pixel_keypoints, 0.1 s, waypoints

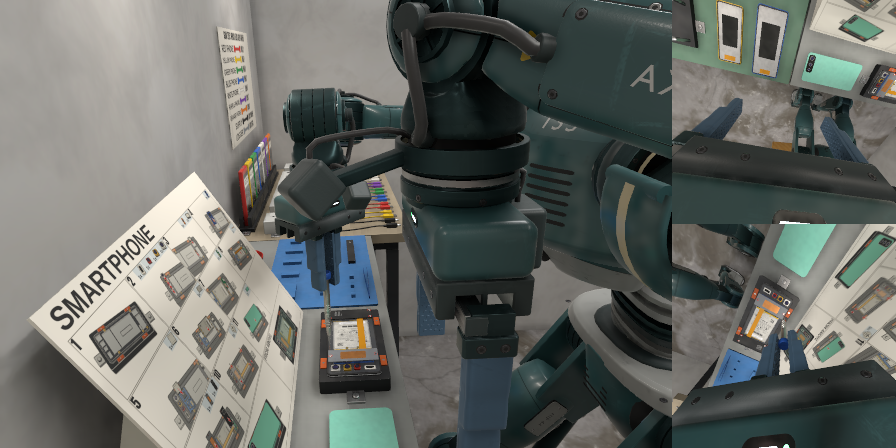R -14 70 605, 5 94 35, -72 27 -64, 13. L 74 95 300, 5 94 35, -1 -35 94, 110. Base. Camera 1248, -5 -94 -35

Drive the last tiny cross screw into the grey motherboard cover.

R483439509494566502483574515 L619450502 B500500500
